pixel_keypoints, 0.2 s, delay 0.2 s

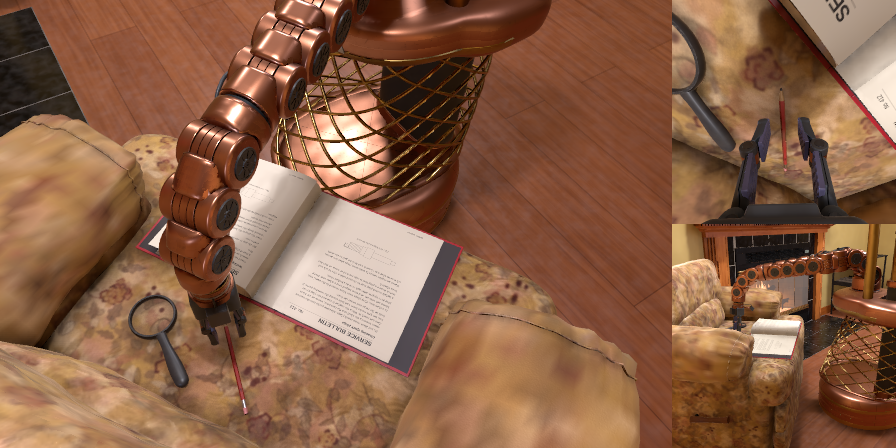R -186 182 908, 3 66 75, 95 -26 19, 34. Camera 1369, 1 -57 -82

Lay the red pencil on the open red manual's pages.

R378606521377671519407657519
